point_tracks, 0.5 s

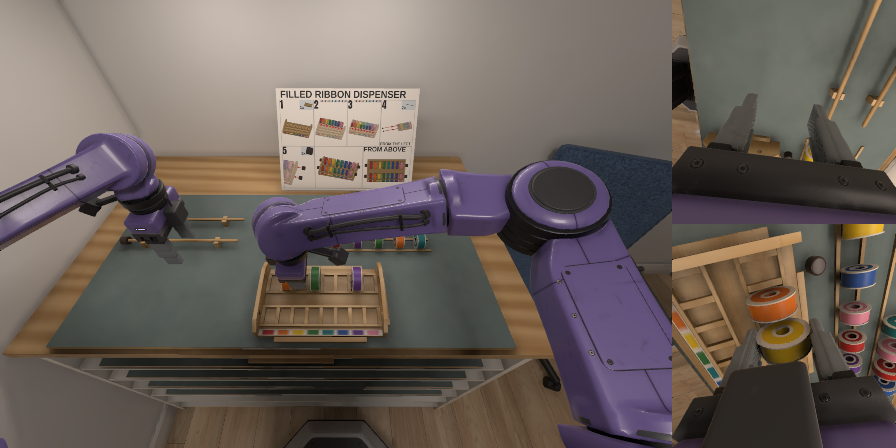R -79 100 588, 1 45 89, 0 -89 45, 55. L -322 44 560, 0 66 75, 0 -75 66, 57. Base. Camera 593, 0 -66 -75
0: (290.0, 248.9, 0.481)
1: (297.5, 286.3, 0.571)
2: (299.6, 252.8, 0.605)
10: (148.9, 202.6, 0.470)
11: (185.9, 230.1, 0.585)
12: (171.7, 260.0, 0.534)
base: (0.000, 0.000, 0.000)

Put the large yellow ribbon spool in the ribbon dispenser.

0: (292.6, 260.1, 0.505)
1: (299.3, 291.9, 0.598)
2: (301.0, 263.6, 0.627)
10: (149.0, 202.9, 0.470)
11: (185.9, 230.3, 0.585)
12: (171.8, 260.2, 0.534)
